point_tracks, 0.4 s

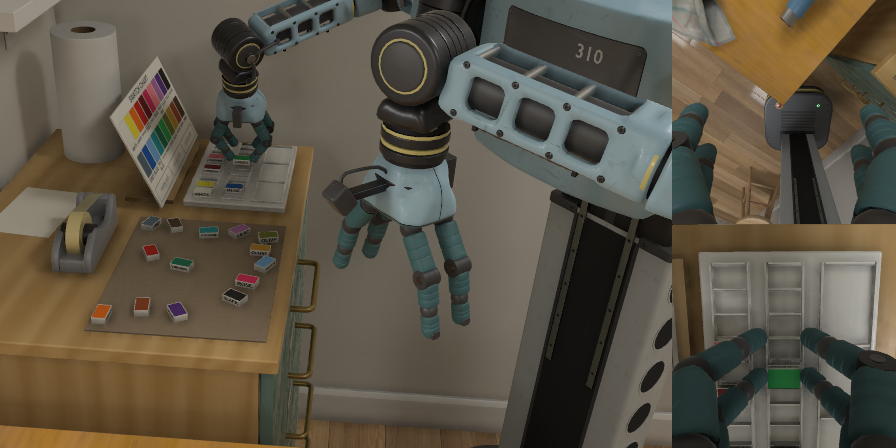R -167 -138 1439, -4 67 74, 100 7 0, 24, tips 19 -20 131, 19 20 131, -19 21 131, -19 -21 131. L 60 56 757, -5 87 49, -59 -43 68, 112, tips 19 66 131, 19 -66 131, -19 -66 131, -19 66 131. Base. Camera 1446, 6 -87 -49
0: (239.7, 94.0, 1.350)
1: (230.3, 145.9, 1.439)
2: (254.9, 147.6, 1.439)
3: (0.019, -0.020, 0.131)
4: (0.019, 0.020, 0.131)
5: (-0.019, 0.021, 0.131)
6: (-0.019, -0.021, 0.131)
10: (410.5, 167.6, 0.698)
11: (355.5, 250.3, 0.803)
12: (445.2, 316.7, 0.712)
13: (0.019, 0.066, 0.131)
14: (0.019, -0.066, 0.131)
15: (-0.019, -0.066, 0.131)
16: (-0.019, 0.066, 0.131)
base: (0.000, 0.000, 0.000)

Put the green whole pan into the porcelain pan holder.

0: (240.1, 100.2, 1.356)
1: (230.7, 151.6, 1.444)
2: (255.2, 153.3, 1.444)
4: (0.019, 0.021, 0.130)
5: (-0.019, 0.015, 0.129)
6: (-0.019, -0.014, 0.129)
10: (410.7, 167.4, 0.698)
11: (355.6, 250.0, 0.803)
12: (445.2, 316.6, 0.713)
